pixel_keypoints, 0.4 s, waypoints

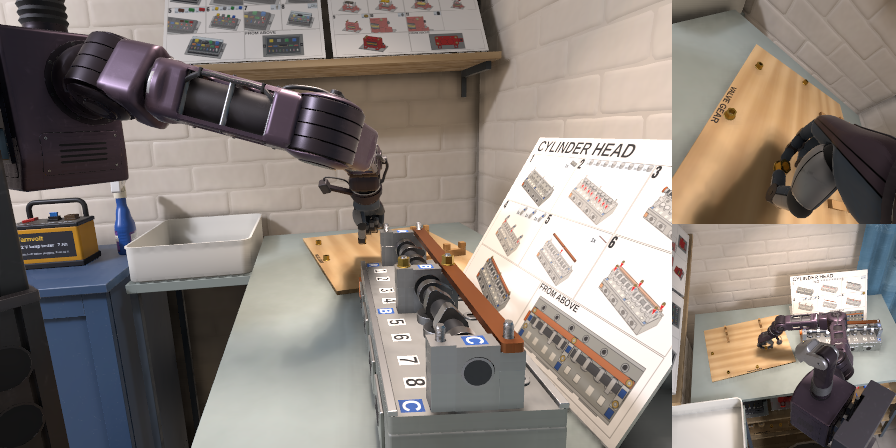R 59 43 939, 4 99 12, 13 -13 98, 5, tips 15 25 90, 15 49 92, 5 37 57, -8 34 51, -17 33 46. Base. Camera 294, -5 -98 -21

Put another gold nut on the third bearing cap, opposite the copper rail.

R530386458530474445531474439t500506497i501493496m500500497r500500497l500500498
